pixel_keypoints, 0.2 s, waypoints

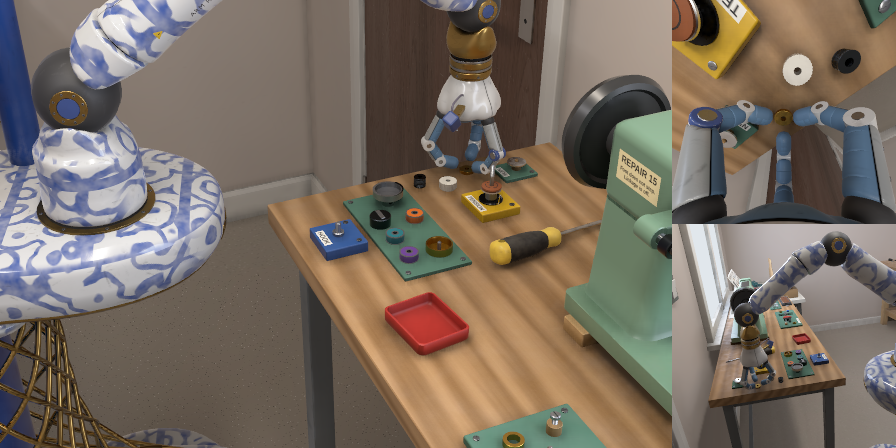R 195 -87 1506, 3 85 53, -61 -40 68, 26, tips 0 -22 133, 17 10 132, -18 10 133. Base. Camera 738, -3 -85 -53

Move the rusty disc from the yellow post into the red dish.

R632271488643394486616374491t500496500i505503500m495503500 B500500500
